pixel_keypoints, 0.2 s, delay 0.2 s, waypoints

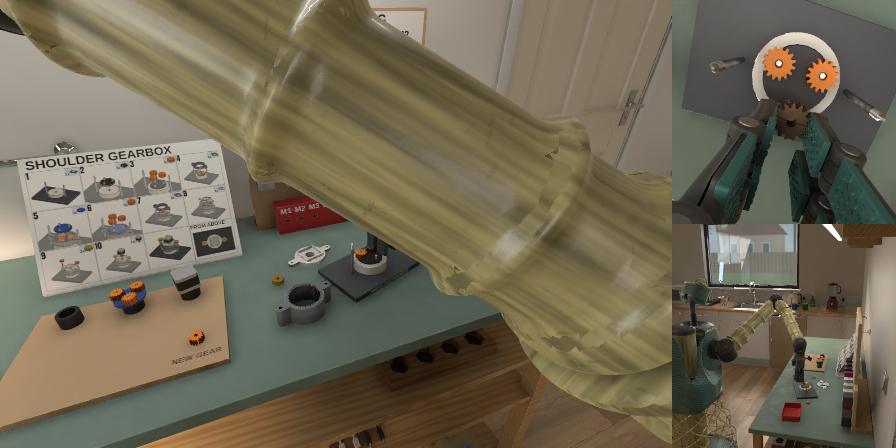R 98 35 670, 3 88 47, 78 -31 55, 20. Camera 1263, -3 -88 -47

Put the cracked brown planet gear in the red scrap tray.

R556415484549502489558496481
